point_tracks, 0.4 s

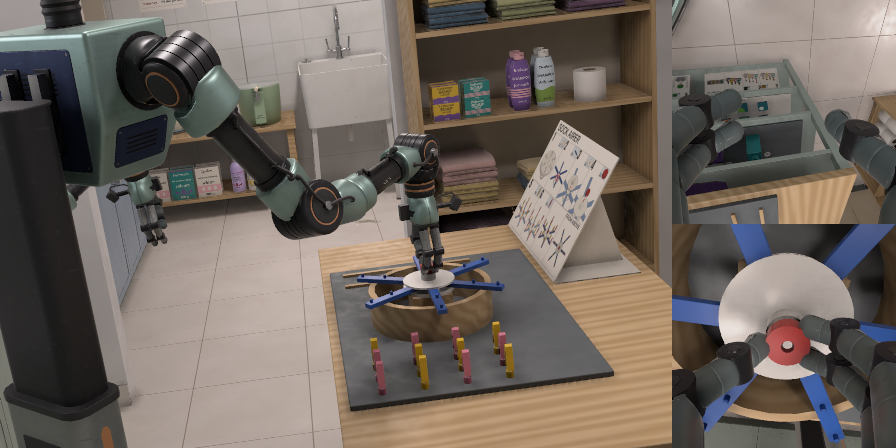R 183 81 1880, 11 95 30, 27 26 -93, 17, tips 0 -17 144, 12 18 146, -12 16 145. L -406 16 2152, 26 84 47, -3 -49 87, 54, tips 0 36 145, 12 -35 147, -12 -35 146. Base. Camera 789, -12 -95 -30
0: (420.3, 206.3, 1.845)
1: (422.2, 260.2, 1.898)
2: (428.9, 265.7, 1.863)
3: (0.000, -0.017, 0.144)
4: (0.012, 0.018, 0.146)
5: (-0.012, 0.016, 0.145)
10: (140.6, 185.2, 2.095)
11: (161.6, 222.0, 2.184)
12: (157.1, 237.9, 2.119)
13: (0.000, 0.036, 0.145)
14: (0.012, -0.035, 0.147)
15: (-0.012, -0.035, 0.146)
base: (0.000, 0.000, 0.000)

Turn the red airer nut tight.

0: (420.2, 204.9, 1.843)
1: (421.3, 258.2, 1.901)
2: (429.5, 265.0, 1.858)
3: (0.000, -0.022, 0.144)
4: (0.012, 0.023, 0.146)
5: (-0.012, 0.022, 0.145)
10: (140.9, 185.1, 2.095)
11: (161.8, 222.0, 2.184)
12: (157.3, 237.9, 2.119)
14: (0.012, -0.036, 0.146)
15: (-0.012, -0.036, 0.146)
